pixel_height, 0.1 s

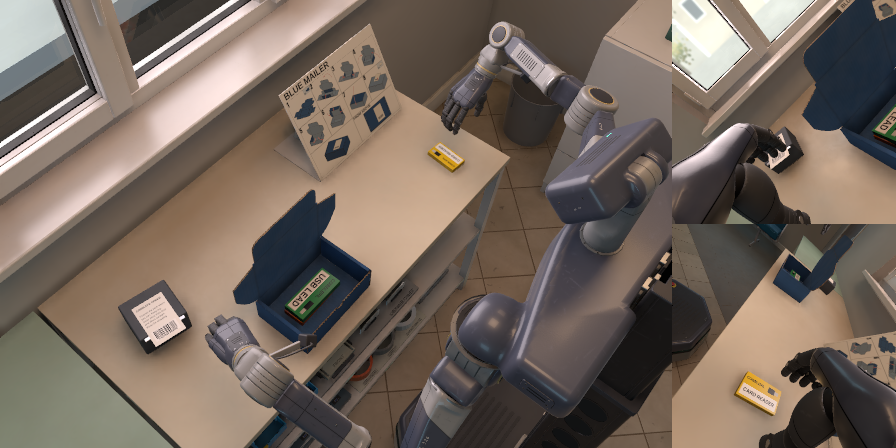R 352 1332 1239, -1 100 0, -75 0 -66, 75, tips 15 2 125, 21 92 126, 4 92 126, -13 93 122, -27 91 109. L -180 1235 547, -12 98 17, 54 21 -81, 79, tips 15 0 125, 21 -94 126, 4 -94 125, -13 -95 122, -28 -95 107. Base. Camera 1458, 0 83 56, 100 -1 0

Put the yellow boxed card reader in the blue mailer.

R458132095500498500500t500501500i500499500m500500500r500500500l499503500 L239347222500500500499t500500500i500500500m499500500r500500500l500500500 B500500500
